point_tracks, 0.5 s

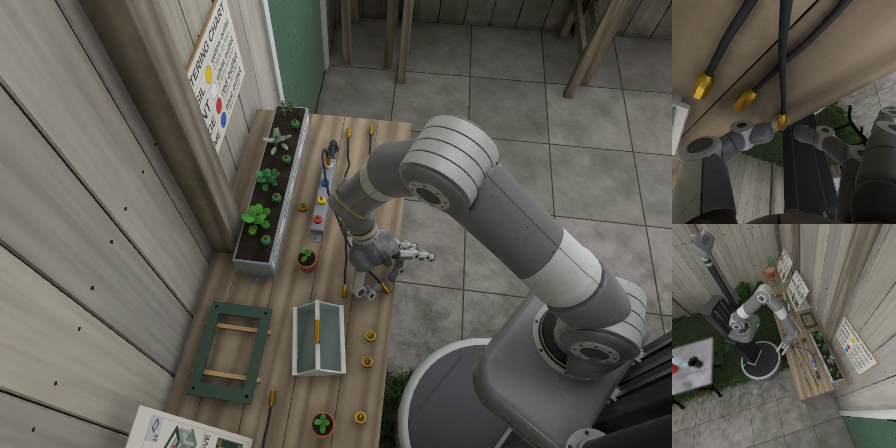R 119 146 1214, 31 69 65, 78 -58 25, 24, tips 0 -25 158, 30 122 159, 0 22 160, -30 124 157. Base. Camera 1150, -3 -50 -87
0: (371.5, 251.0, 1.136)
1: (377.6, 289.4, 1.209)
2: (391.4, 278.3, 1.220)
3: (0.000, -0.025, 0.158)
4: (0.030, 0.122, 0.159)
5: (0.000, 0.022, 0.160)
6: (-0.030, 0.124, 0.157)
base: (0.000, 0.000, 0.000)

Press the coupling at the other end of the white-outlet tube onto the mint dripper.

0: (371.2, 254.3, 1.150)
1: (377.0, 292.0, 1.224)
2: (390.7, 280.9, 1.235)
4: (0.030, 0.125, 0.157)
